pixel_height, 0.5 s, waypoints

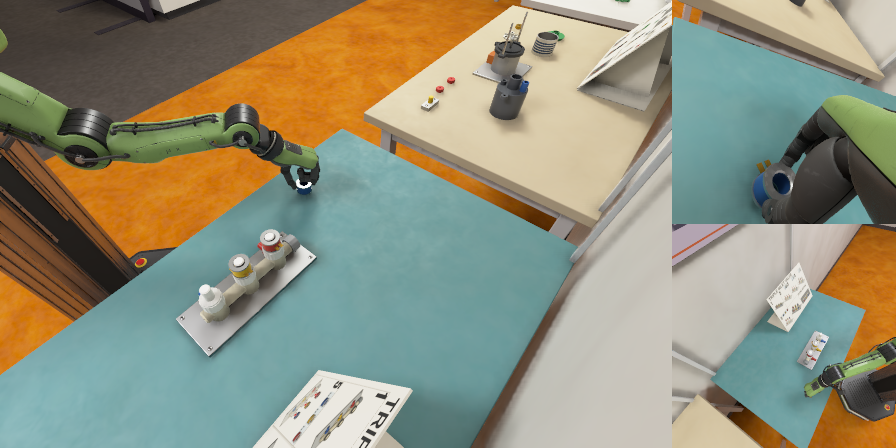R -102 608 630, 0 100 0, 97 0 25, 18, tips 15 24 124, 16 69 125, 6 44 70, -10 40 62. Base. Camera 641, -3 77 63, 100 4 0

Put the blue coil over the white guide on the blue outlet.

R290172103500511500485t501514497i501486497m500500495r500501496 B500500500
